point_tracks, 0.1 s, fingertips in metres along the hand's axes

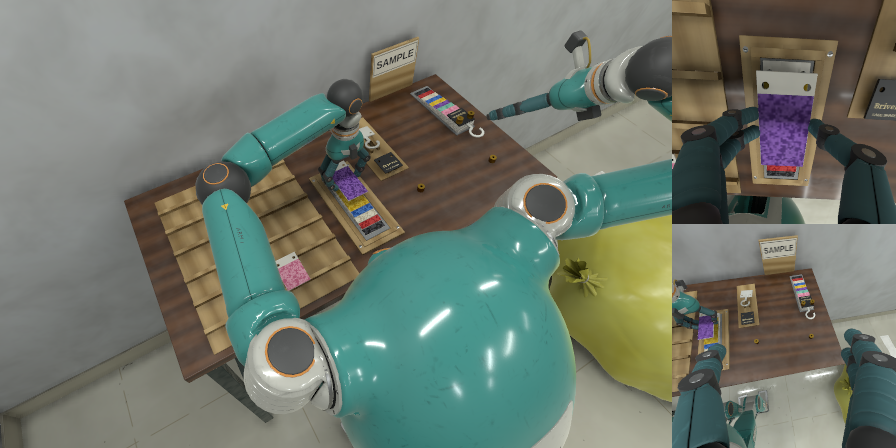R 353 -219 717, -21 -12 97, 93 -34 16, 126, tips 0 -75 146, 12 74 147, -12 74 147. L 23 -115 977, 2 58 82, 87 -41 27, 52, tips 0 35 145, 12 -34 146, -12 -34 146. Base. Camera 811, -3 -56 -83
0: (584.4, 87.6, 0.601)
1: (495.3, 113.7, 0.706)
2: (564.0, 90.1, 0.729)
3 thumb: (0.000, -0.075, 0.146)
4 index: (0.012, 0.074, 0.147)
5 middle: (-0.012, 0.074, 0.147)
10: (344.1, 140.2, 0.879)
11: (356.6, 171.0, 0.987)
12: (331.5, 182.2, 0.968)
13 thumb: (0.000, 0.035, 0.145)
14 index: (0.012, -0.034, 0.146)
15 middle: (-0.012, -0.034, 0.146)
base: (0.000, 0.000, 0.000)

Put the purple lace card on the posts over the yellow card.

0: (584.5, 87.6, 0.601)
1: (495.3, 113.7, 0.706)
2: (564.1, 90.1, 0.729)
10: (342.2, 138.7, 0.885)
11: (352.2, 170.6, 0.991)
12: (332.4, 179.3, 0.976)
13 thumb: (0.000, 0.027, 0.143)
14 index: (0.012, -0.027, 0.145)
15 middle: (-0.012, -0.027, 0.145)
